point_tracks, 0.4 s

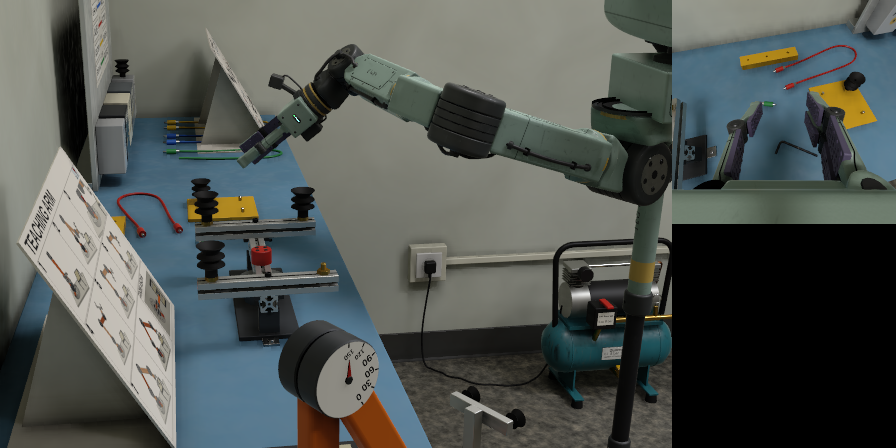R -157 -128 1776, -76 59 27, 10 -31 94, 56. Base. Camera 1452, 1 -95 -32
0: (298.7, 112.9, 1.743)
1: (245.7, 158.3, 1.740)
2: (253.2, 148.2, 1.812)
base: (0.000, 0.000, 0.000)

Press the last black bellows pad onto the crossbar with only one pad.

0: (274.7, 112.5, 1.828)
1: (223.8, 155.5, 1.825)
2: (231.8, 146.0, 1.897)
